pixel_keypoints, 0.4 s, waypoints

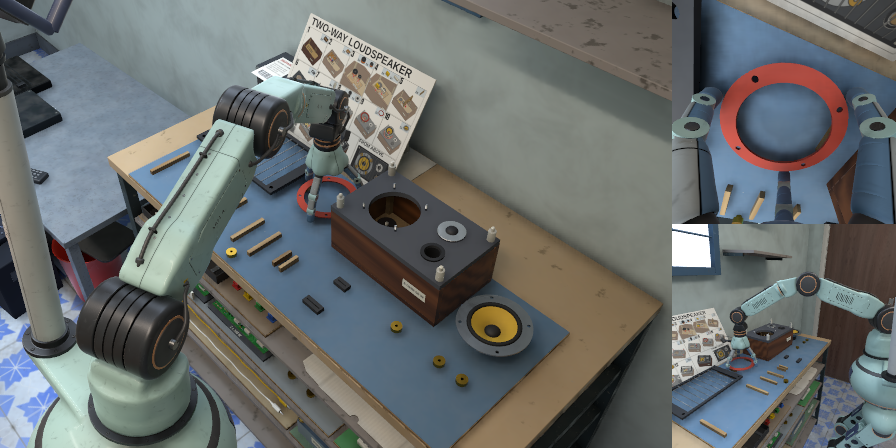R -20 -67 1633, 0 72 69, 55 58 -60, 142, tips 0 -82 146, 71 41 146, -71 41 147. Base. Camera 1115, 0 -72 -70

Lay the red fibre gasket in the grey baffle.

R490396501474432498508484504t500506500i494496501m505497501
